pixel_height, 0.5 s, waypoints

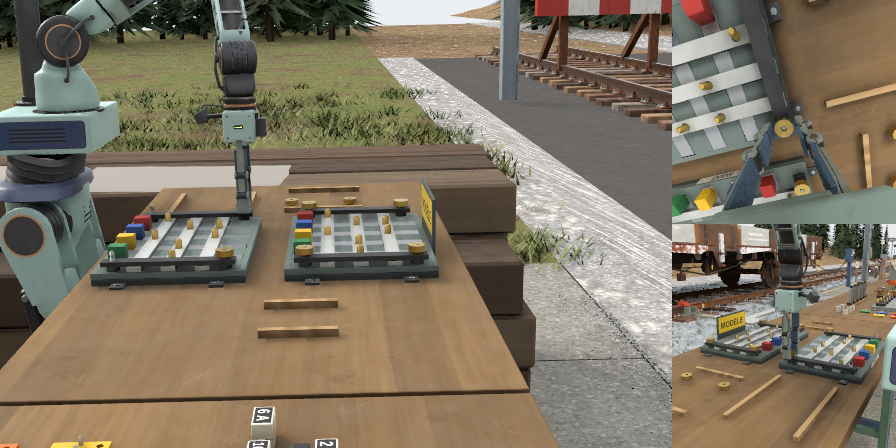R -192 378 1778, 0 100 -1, -1 1 100, 37. Base. Camera 439, -1 24 97, 100 2 0

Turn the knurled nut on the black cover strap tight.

R244198064499425501500 B500500500
